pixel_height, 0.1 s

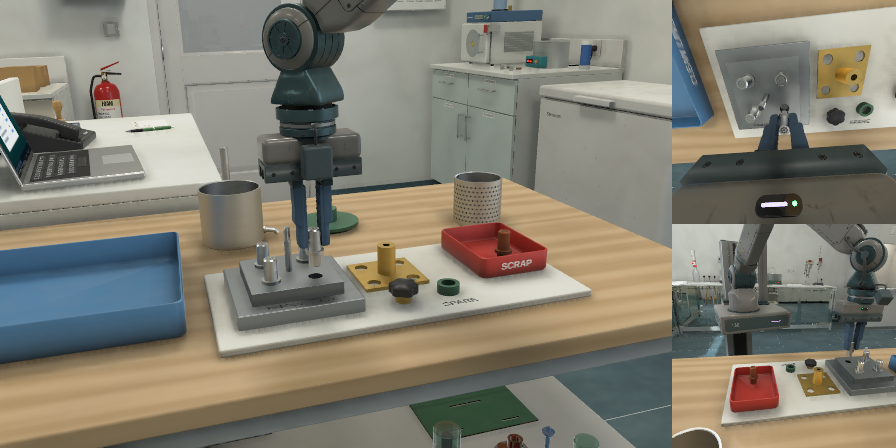R -35 237 682, 0 100 -1, 96 0 27, 15. Base. Camera 333, -1 31 95, 100 3 0

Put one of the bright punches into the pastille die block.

R313235094500500500485 B500500500
